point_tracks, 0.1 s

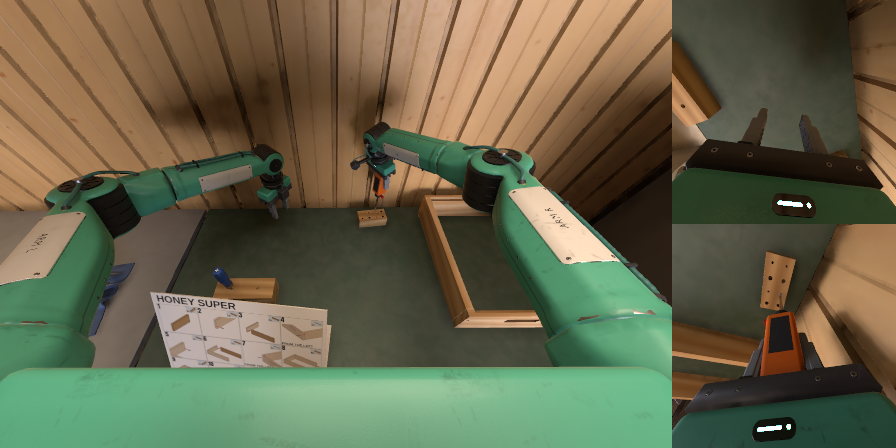R 176 -160 872, 23 51 83, -51 -66 55, 42. L -199 -50 810, -1 65 76, 50 -66 56, 48. Base. Head 0 50. Camera 1577, 0 -64 -77
0: (378.8, 157.9, 0.773)
1: (385.9, 185.9, 0.855)
2: (376.0, 176.9, 0.889)
10: (272.7, 182.8, 0.719)
11: (285.3, 203.2, 0.829)
12: (273.1, 215.0, 0.791)
base: (0.000, 0.000, 0.000)
head: (-0.001, 0.873)

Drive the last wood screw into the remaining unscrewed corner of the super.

0: (379.8, 153.2, 0.758)
1: (386.1, 181.4, 0.843)
2: (377.5, 173.8, 0.872)
10: (272.6, 182.7, 0.718)
11: (285.2, 203.2, 0.829)
12: (273.0, 215.0, 0.791)
